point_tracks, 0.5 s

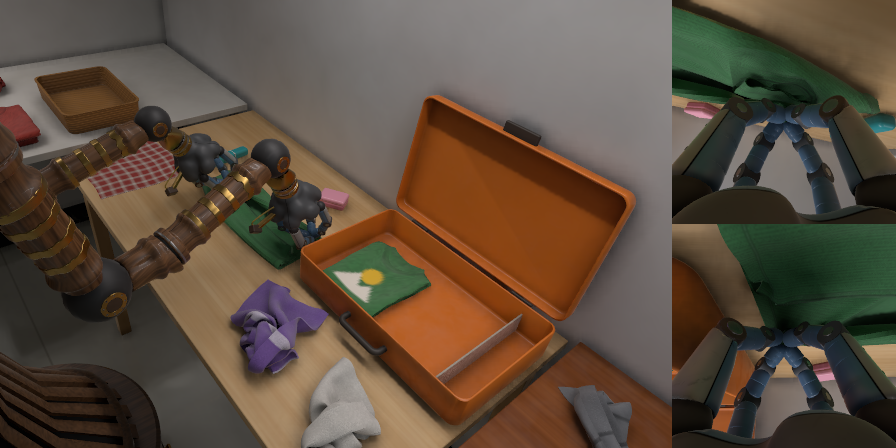R -63 26 1297, 25 57 78, 9 -82 57, 7, tips 0 -15 174, 12 0 173, -1 11 173, -10 0 172. L -297 -119 1421, 44 39 81, -87 42 26, 4, tips 0 13 174, 10 2 173, 1 -11 173, -10 1 173. Base. Camera 850, 8 -79 -61
0: (294.4, 204.4, 1.203)
1: (308.9, 237.7, 1.289)
2: (310.2, 228.8, 1.305)
3: (0.000, -0.015, 0.174)
4: (0.012, 0.000, 0.173)
5: (-0.001, 0.011, 0.173)
6: (-0.010, 0.000, 0.172)
10: (197.9, 157.7, 1.324)
11: (222.8, 181.4, 1.424)
12: (230.0, 177.4, 1.418)
13: (0.000, 0.013, 0.174)
14: (0.010, 0.002, 0.173)
15: (0.001, -0.011, 0.173)
16: (-0.010, 0.001, 0.173)
base: (0.000, 0.000, 0.000)

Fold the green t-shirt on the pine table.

0: (295.9, 203.8, 1.206)
1: (310.5, 235.9, 1.294)
2: (311.4, 229.3, 1.305)
3: (0.000, -0.002, 0.166)
4: (-0.008, 0.000, 0.160)
5: (0.000, -0.008, 0.160)
6: (0.006, 0.000, 0.161)
10: (199.6, 157.5, 1.329)
11: (225.0, 180.7, 1.429)
12: (230.9, 177.5, 1.423)
13: (0.000, 0.000, 0.165)
14: (-0.009, 0.000, 0.160)
15: (0.000, 0.009, 0.160)
16: (0.009, 0.000, 0.159)
base: (0.000, 0.000, -0.001)
